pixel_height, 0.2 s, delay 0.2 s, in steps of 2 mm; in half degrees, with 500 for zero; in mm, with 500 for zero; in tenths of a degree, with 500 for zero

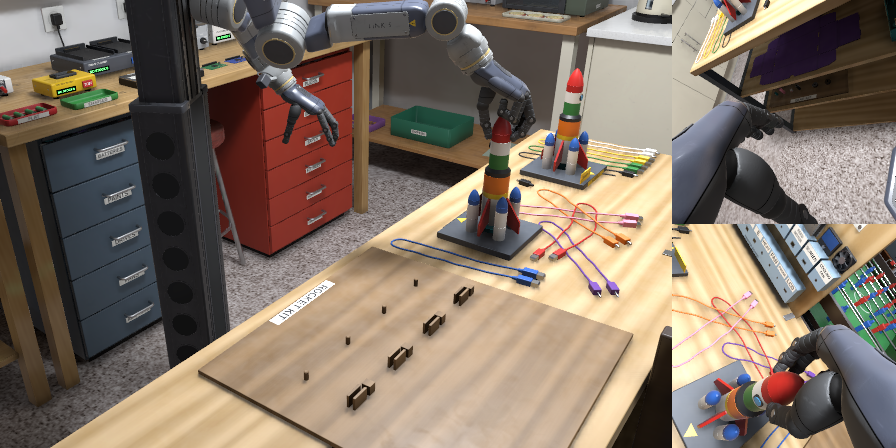R 299 414 1180, 0 100 0, 99 0 -12, 27, tips 13 25 124, 23 68 125, 5 68 125, -10 43 56, -22 42 51. L -73 572 1588, 0 100 0, -99 0 14, 96, tips 15 12 123, 21 -106 124, 4 -106 125, -13 -107 122, -28 -104 102. Base. Camera 1428, -1 45 89, 100 1 0

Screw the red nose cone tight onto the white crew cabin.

R501130508500507499485t507529490i498488496m501490496r500500500l501500500 L308139428 B500500500
